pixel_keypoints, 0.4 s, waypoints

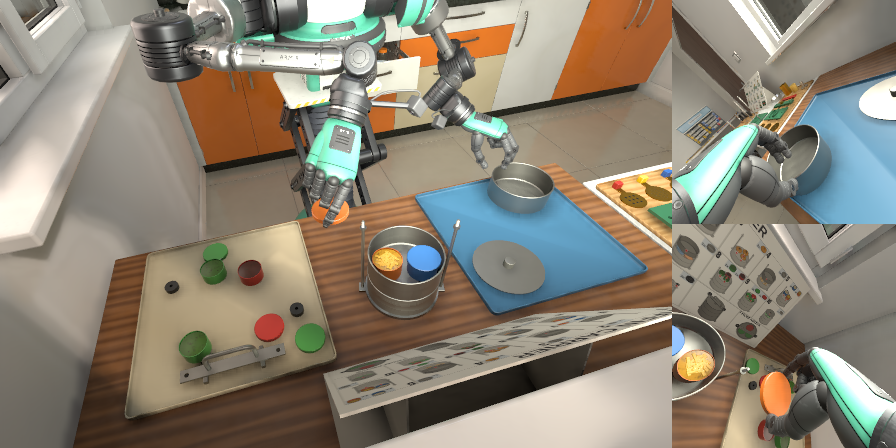R -9 -32 599, -25 67 70, -12 69 -71, 40, tips 15 10 124, 15 85 125, 7 44 71, -10 41 64, -21 39 58. L 395 -152 884, 35 76 55, -84 -1 55, 29, tips 15 -25 125, 23 -69 126, 7 -69 125, -10 -40 66, -22 -39 59. Base. Camera 624, -5 -71 -70

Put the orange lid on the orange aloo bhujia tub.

R573399515545470504548503509t500501500i500498500m500500501r500500500l500500500 L651342501648409499666407504t500500500i500500500m500500500r500500500l501500499 B500500500
